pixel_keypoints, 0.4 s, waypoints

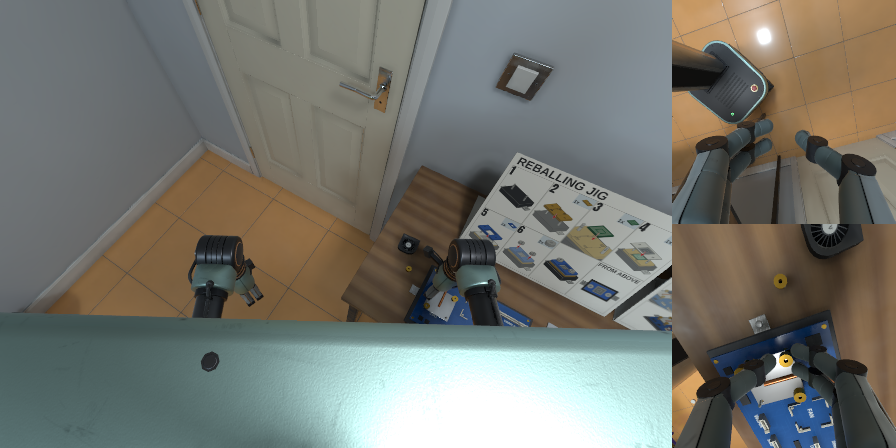R 266 167 830, -1 44 90, 74 -60 30, 16, tips 0 -17 145, 12 16 146, -12 16 147. L -224 164 798, -3 46 89, -62 -70 35, 24, tips 0 21 145, 12 -20 147, -12 -20 146. Base. Camera 872, 0 -44 -90

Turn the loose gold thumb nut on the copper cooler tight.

R614573500601605495598581505t500501500i500500500m500500500 L400572500406583502417606498t500500500i500500500m500500500
